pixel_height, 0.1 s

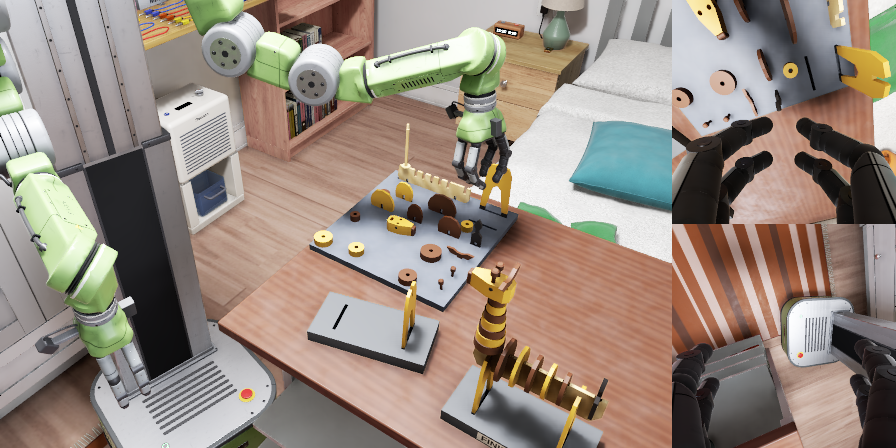R -385 766 624, -14 97 18, -61 -23 76, 126, tips 18 -74 147, 18 74 147, -18 74 147, -18 -74 147. L 278 670 996, 13 99 -11, 84 -5 54, 21, tips 18 18 147, 18 -18 147, -18 -18 147, -18 19 147. Base. Camera 855, -2 62 79, 100 3 0

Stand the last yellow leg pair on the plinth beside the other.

R113359089t500500500i500500500m500500500r500500501 L490164185496482499499t500500500i500500500m500501500r500500500 B500500500
